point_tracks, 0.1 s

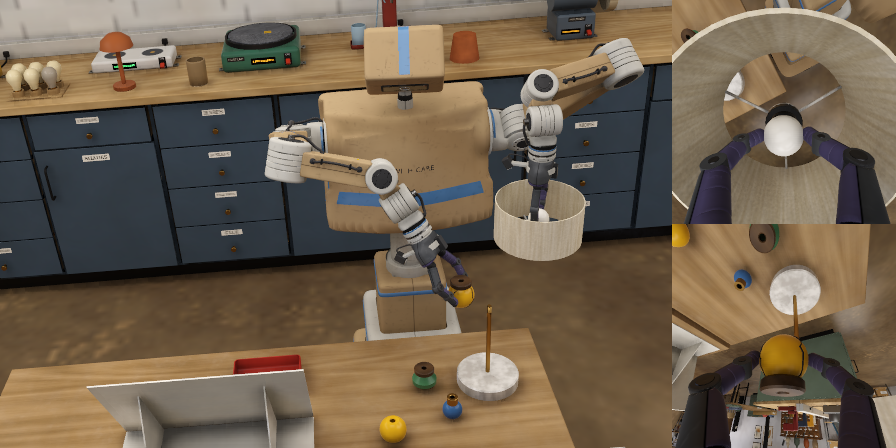R 266 147 1839, 56 81 18, 45 -47 76, 51, tips 0 -34 146, 0 34 146. L 463 -20 1943, 6 86 50, 38 -49 78, 40, tips 0 28 146, 0 -29 147. Base. Camera 1328, -7 -86 -51
0: (427.3, 246.1, 1.818)
1: (451.7, 299.4, 1.812)
2: (462.7, 281.9, 1.866)
3: (0.000, -0.034, 0.146)
4: (0.000, 0.034, 0.146)
10: (540.0, 167.3, 1.882)
11: (539.5, 207.9, 1.966)
12: (534.3, 220.5, 1.919)
13: (0.000, 0.028, 0.146)
14: (0.000, -0.029, 0.147)
base: (0.000, 0.000, 0.000)

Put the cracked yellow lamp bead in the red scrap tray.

0: (408.2, 251.4, 1.837)
1: (429.9, 304.2, 1.832)
2: (442.3, 291.0, 1.871)
3: (0.000, -0.020, 0.143)
4: (0.000, 0.013, 0.141)
10: (539.8, 167.0, 1.882)
11: (538.7, 209.1, 1.960)
12: (534.8, 218.6, 1.925)
13: (0.000, 0.012, 0.141)
14: (0.000, -0.003, 0.138)
